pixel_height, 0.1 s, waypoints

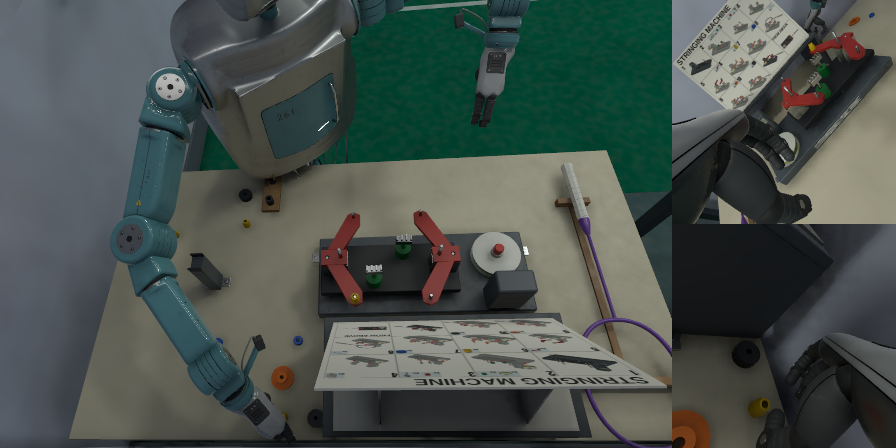R -202 928 43, 0 100 0, 64 0 -77, 19, tips 17 23 106, 17 71 108, 6 44 74. L 257 708 649, 0 100 0, 15 0 99, 40, tips 15 -19 124, 24 -74 125, 6 -74 125. Base. Camera 972, -8 88 47, 100 9 0

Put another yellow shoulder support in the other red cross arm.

R281417006500500500497t500502500i500498500m500499499 L478110264501500500501t500500500i500500500m500500500 B500500500
